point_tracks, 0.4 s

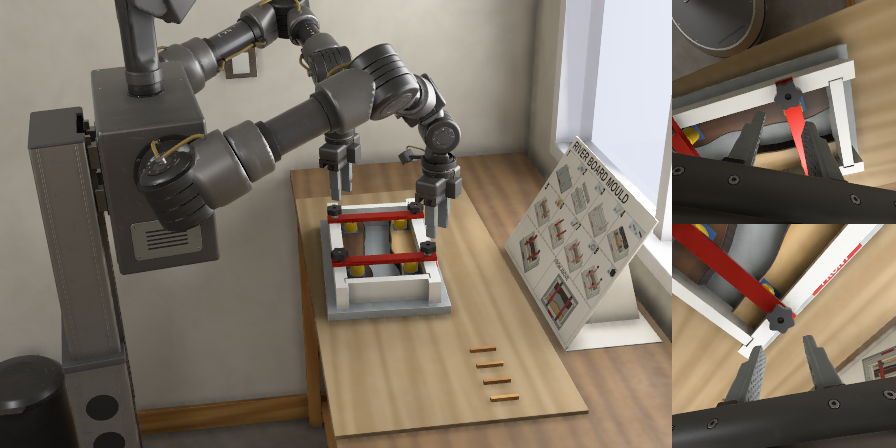R 207 5 1877, 3 89 45, 53 -40 75, 42. L 12 -75 2051, 4 89 45, 46 -42 79, 42. Base. Camera 1904, -4 -89 -45
0: (437.3, 171.7, 1.823)
1: (429.4, 231.8, 1.853)
2: (443.1, 219.6, 1.900)
10: (338.5, 139.3, 1.996)
11: (346.6, 184.1, 2.075)
12: (334.2, 194.8, 2.026)
base: (0.000, 0.000, 0.000)

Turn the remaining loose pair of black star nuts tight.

0: (428.7, 181.0, 1.842)
1: (421.0, 240.1, 1.874)
2: (435.3, 227.7, 1.920)
10: (331.8, 148.3, 2.014)
11: (340.3, 192.4, 2.093)
12: (327.6, 203.2, 2.044)
